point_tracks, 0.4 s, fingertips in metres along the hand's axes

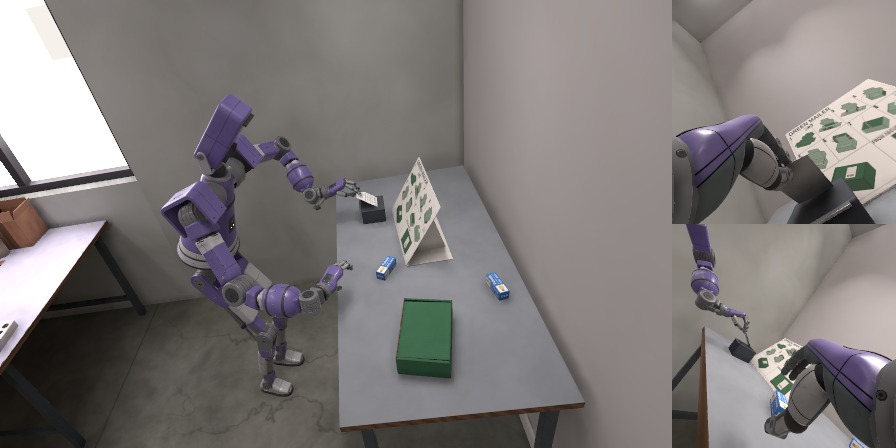R 23 201 1654, 48 20 85, 26 -96 7, 65, tips 15 7 124, 21 87 125, 4 87 125, -12 87 122. L 100 -146 2051, 94 29 20, -35 76 55, 0, tips 15 -40 124, 22 -51 125, 4 -53 125, -12 -49 121. Base. Camera 1226, -17 -80 -58
0: (325.0, 273.1, 1.552)
1: (338.0, 287.1, 1.651)
2: (343.9, 265.3, 1.657)
3 thumb: (0.015, 0.007, 0.124)
4 index: (0.021, 0.087, 0.125)
5 middle: (0.004, 0.087, 0.125)
6 ring: (-0.012, 0.087, 0.122)
10: (332.3, 184.1, 2.027)
11: (355.5, 193.5, 2.056)
12: (357.1, 190.1, 2.045)
13 thumb: (0.015, -0.040, 0.124)
14 index: (0.022, -0.051, 0.125)
15 middle: (0.004, -0.053, 0.125)
16 ring: (-0.012, -0.049, 0.121)
base: (0.000, 0.000, 0.000)

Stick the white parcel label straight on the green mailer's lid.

4 index: (0.021, 0.086, 0.125)
10: (332.3, 177.8, 2.007)
11: (355.7, 187.4, 2.036)
12: (357.3, 183.9, 2.025)
13 thumb: (0.016, -0.050, 0.120)
14 index: (0.021, -0.044, 0.123)
15 middle: (0.004, -0.050, 0.124)
16 ring: (-0.012, -0.049, 0.120)
